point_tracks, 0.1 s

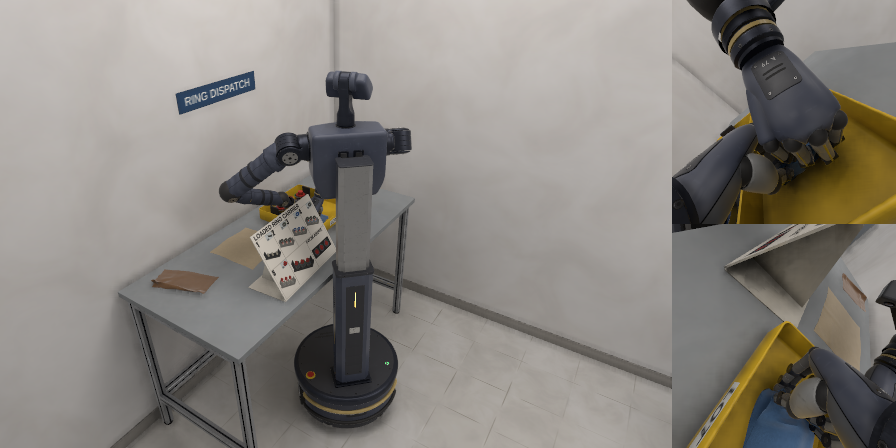R -98 -11 2385, 1 68 73, -57 61 -56, 0, tips 15 39 124, 21 51 125, 7 50 126, -12 48 122, -28 49 109. L -157 -30 2417, 15 75 64, -57 60 -56, 0, tips 15 -41 124, 22 -53 126, 4 -51 125, -13 -47 121, -27 -49 109. Base. Camera 1246, 0 -86 -51
0: (314.5, 203.8, 2.297)
1: (316.7, 219.6, 2.390)
2: (314.4, 221.9, 2.379)
3: (0.015, 0.039, 0.124)
4: (0.021, 0.051, 0.125)
5: (0.007, 0.050, 0.126)
6: (-0.012, 0.048, 0.122)
7: (-0.028, 0.049, 0.109)
10: (299.6, 198.8, 2.340)
11: (303.1, 218.3, 2.412)
12: (305.5, 216.0, 2.423)
13: (0.015, -0.041, 0.124)
14: (0.022, -0.053, 0.126)
15: (0.004, -0.051, 0.125)
16: (-0.013, -0.047, 0.121)
17: (-0.027, -0.049, 0.109)
base: (0.000, 0.000, 0.000)

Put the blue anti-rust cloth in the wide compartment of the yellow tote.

0: (313.9, 205.0, 2.294)
1: (316.3, 220.5, 2.388)
2: (314.0, 223.0, 2.377)
3: (0.019, 0.074, 0.105)
4: (0.020, 0.034, 0.116)
5: (0.005, 0.037, 0.120)
6: (-0.012, 0.047, 0.122)
7: (-0.028, 0.050, 0.109)
10: (298.9, 199.9, 2.337)
11: (302.5, 219.2, 2.410)
12: (304.9, 216.9, 2.421)
13: (0.020, -0.075, 0.105)
14: (0.019, -0.032, 0.116)
15: (0.005, -0.040, 0.120)
